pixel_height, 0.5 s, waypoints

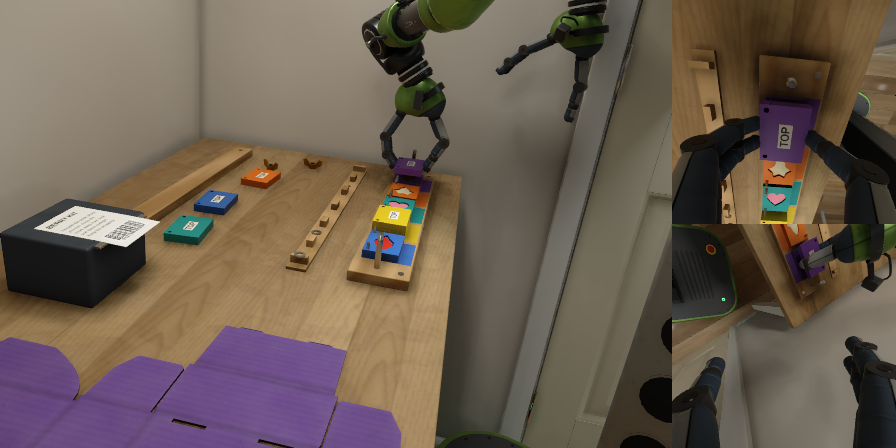R 382 166 1091, -33 91 24, -74 -41 54, 126, tips 0 -75 146, 12 74 147, -12 74 147. L 168 314 1068, -1 100 -7, 98 0 -22, 45, tips 0 30 145, 12 -31 147, -12 -31 146. Base. Camera 373, 4 39 92, 100 -9 0

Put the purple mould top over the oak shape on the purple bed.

R537089207i500500500m500500500 L411163056500500503485t500485497i500514497m500515497 B500500500
